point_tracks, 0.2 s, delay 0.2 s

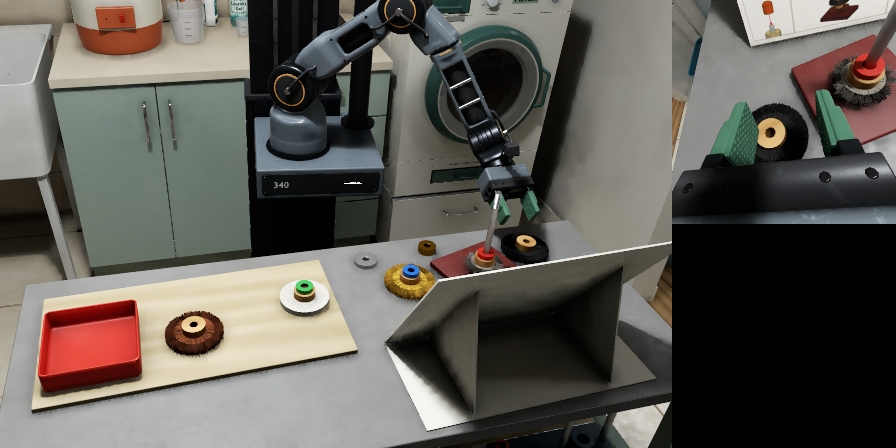R 374 -21 1334, 22 85 -47, -96 12 -25, 56. Camera 814, 4 -82 -57
0: (497.0, 165.3, 1.390)
1: (533.4, 210.5, 1.343)
2: (500.4, 214.7, 1.324)

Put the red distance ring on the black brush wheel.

0: (472.2, 169.6, 1.343)
1: (503.9, 218.6, 1.290)
2: (467.2, 220.4, 1.278)
